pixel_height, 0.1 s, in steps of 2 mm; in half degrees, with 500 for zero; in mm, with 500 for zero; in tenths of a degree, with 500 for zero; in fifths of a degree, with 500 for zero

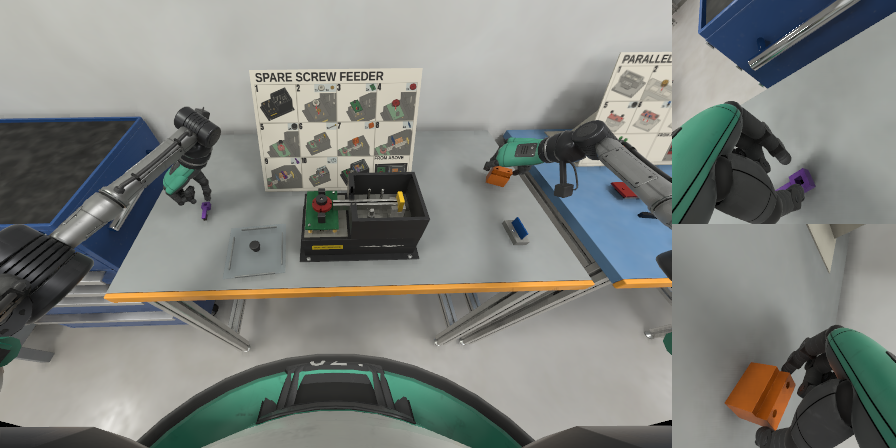R 478 470 541, 32 82 47, -91 12 40, 37, tips 15 11 125, 15 82 126, 6 44 75, -10 40 66, -21 39 59. L -361 474 436, 8 100 2, 98 -8 20, 11, tips 15 -28 124, 15 -66 126, 6 -43 74, -10 -40 66, -21 -39 60. Base. Head 0 52. Camera 1413, 0 80 59, 100 0 0

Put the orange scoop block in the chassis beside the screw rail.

R501169472500500500495t500503500i500496500m500500500r500500500l500500499 L198197470500500500499t500501500i500500500m500500500r500500500l500500500 B500500500
